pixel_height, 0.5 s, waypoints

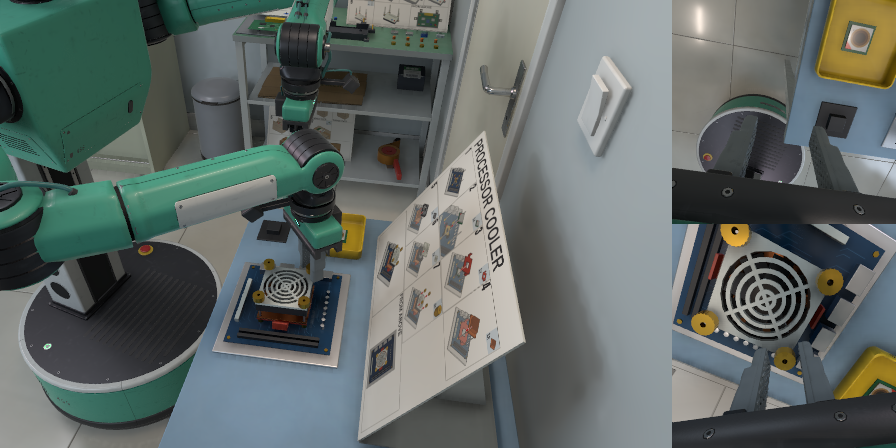R -16 596 576, 1 100 -1, -49 1 87, 27. L -48 536 835, -1 100 -1, -13 -1 -99, 48. Camera 675, 3 66 76, 100 -4 0

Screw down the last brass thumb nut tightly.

R311266079500367502500 L300149139
